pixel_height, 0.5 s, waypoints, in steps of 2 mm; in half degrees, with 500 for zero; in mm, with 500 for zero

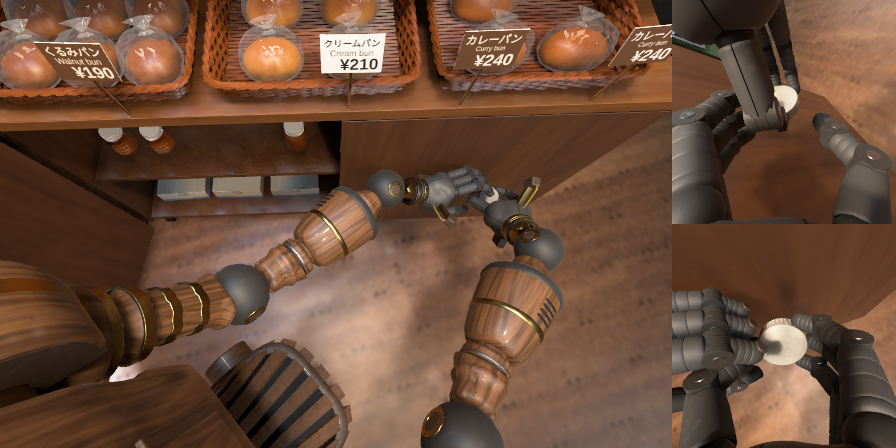R 351 768 290, 2 73 68, 97 15 -19, 41, tips 0 -31 144, 23 16 146, 0 28 146, -23 17 146. L 310 762 290, 90 42 8, -35 83 -43, 59, tips 0 39 145, 23 -37 147, 0 -37 147, -23 -38 147. Camera 1254, 0 96 29, 100 0 0

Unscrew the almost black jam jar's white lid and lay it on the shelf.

R488197243500500500485t500533487i500483493m500480494r500482492 L485200244500500500498t500499500i500501500m500501500r500500500
